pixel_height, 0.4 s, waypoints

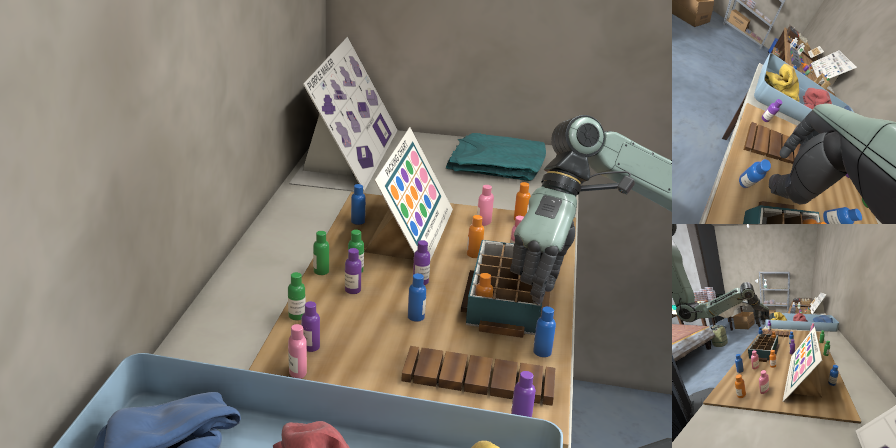R 353 770 1245, -3 100 -4, -55 -5 -83, 16, tips 19 32 149, 20 81 150, 8 53 89, -13 48 79. Base. Camera 908, 0 46 89, 100 0 0

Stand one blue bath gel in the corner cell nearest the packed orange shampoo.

R549293132499500500499t500500500i500500500m500500500r500500500 B500500500
